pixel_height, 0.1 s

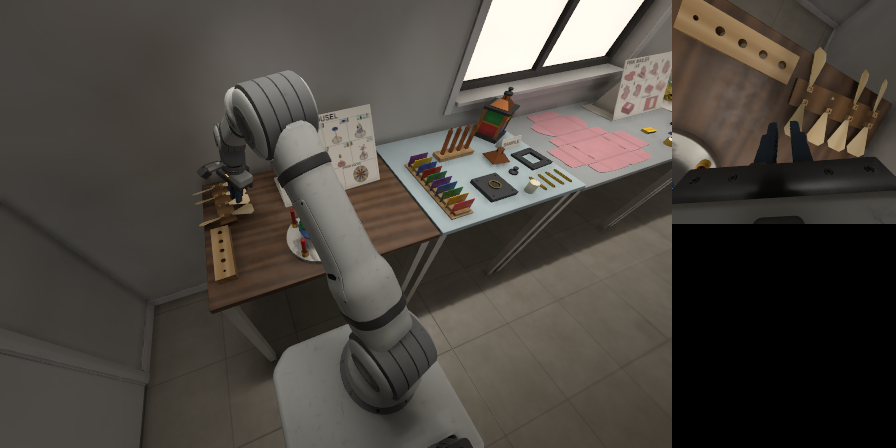R -327 585 590, -23 97 -1, -78 -18 60, 15. Base. Camera 728, 0 78 63, 100 0 0

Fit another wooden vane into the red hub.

R225203105486522503500 B500500500
